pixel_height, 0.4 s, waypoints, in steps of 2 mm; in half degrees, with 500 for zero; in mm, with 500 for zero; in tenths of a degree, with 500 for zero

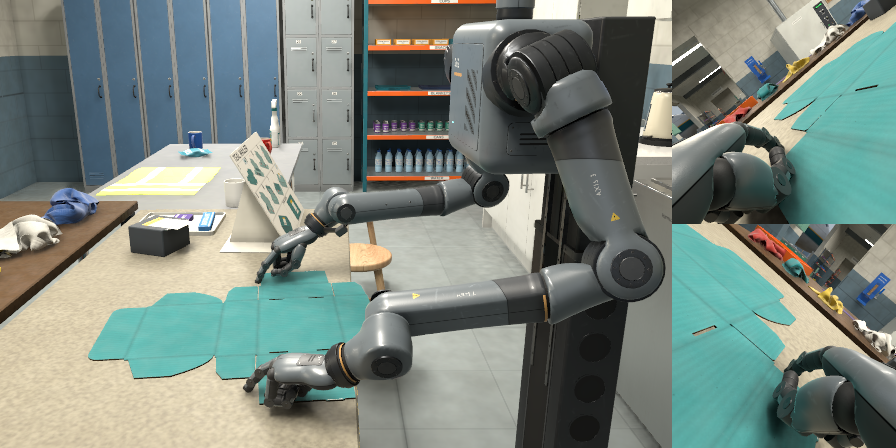R -124 546 1363, -15 99 -4, -97 -16 -21, 0, tips 35 78 95, 30 112 120, 6 40 64, -13 37 59. L -90 557 844, -36 93 11, 89 38 -24, 0, tips 35 -77 94, 30 -110 120, 6 -40 64, -13 -38 59. Base. Camera 1325, 0 29 96, 100 0 0

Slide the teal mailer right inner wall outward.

R284279388500500499500t501500500i499493502m500500500r500500500 L281409382500500500500t500504504i500500500m500500500r500500500 B487500493
